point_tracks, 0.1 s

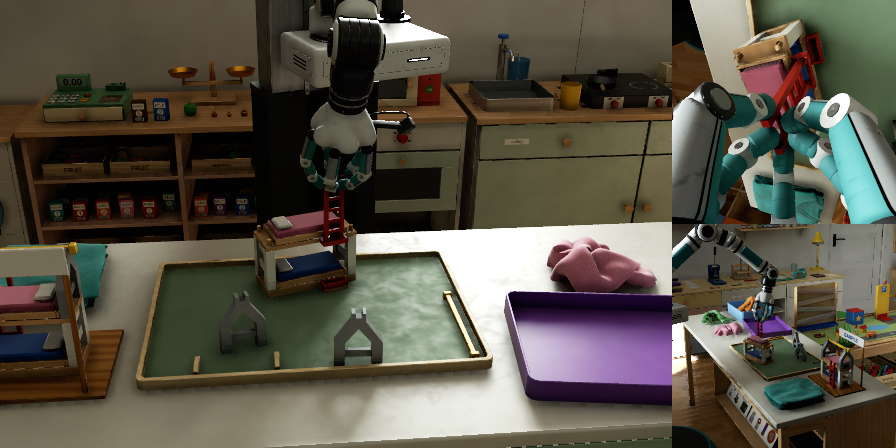R -1 -70 1275, -12 74 66, -77 35 -53, 23, tips 0 -24 147, 11 -4 142, 6 10 142, -14 18 147, -11 -4 141. Base. Camera 703, 0 -90 -43
0: (343.8, 119.6, 1.196)
1: (344.7, 176.0, 1.287)
2: (324.5, 184.4, 1.264)
3: (0.000, -0.024, 0.147)
4: (0.011, -0.004, 0.142)
5: (0.006, 0.010, 0.142)
6: (-0.014, 0.018, 0.147)
7: (-0.011, -0.004, 0.141)
base: (0.000, 0.000, 0.000)

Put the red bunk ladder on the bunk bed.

0: (343.7, 123.1, 1.199)
1: (341.2, 180.7, 1.286)
2: (328.4, 186.1, 1.271)
3: (0.001, -0.014, 0.142)
4: (0.010, -0.004, 0.141)
5: (0.007, 0.009, 0.141)
6: (-0.009, 0.006, 0.141)
7: (-0.011, -0.003, 0.140)
